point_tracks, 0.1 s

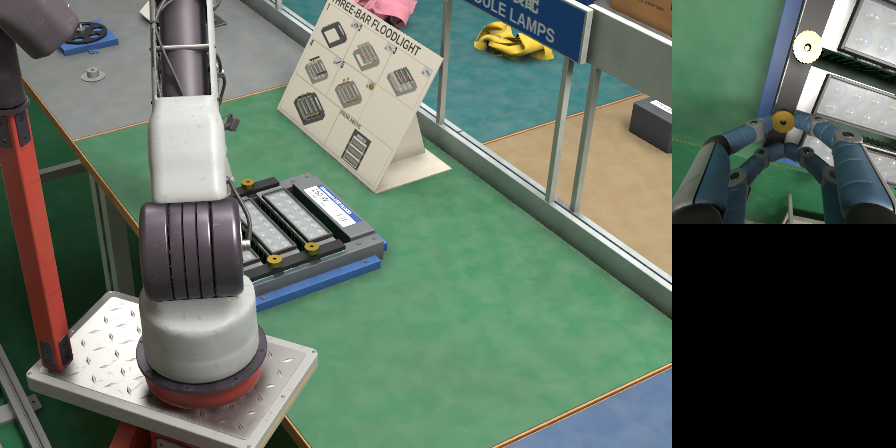R -246 -54 1959, 0 83 56, 76 37 -54, 18, tips 18 -17 146, 18 17 146, -18 5 143, -18 -6 143. Base. Camera 1128, 0 -83 -56
0: (200.1, 138.7, 1.891)
1: (197.7, 190.7, 1.969)
2: (211.5, 197.7, 1.949)
3: (0.018, -0.017, 0.146)
4: (0.018, 0.017, 0.146)
5: (-0.018, 0.005, 0.143)
6: (-0.018, -0.006, 0.143)
base: (0.000, 0.000, 0.000)

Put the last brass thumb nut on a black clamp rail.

0: (197.7, 137.5, 1.898)
1: (200.3, 190.1, 1.973)
2: (204.1, 195.9, 1.956)
3: (0.018, -0.002, 0.140)
4: (0.018, -0.005, 0.137)
5: (-0.018, -0.007, 0.136)
6: (-0.018, 0.006, 0.137)
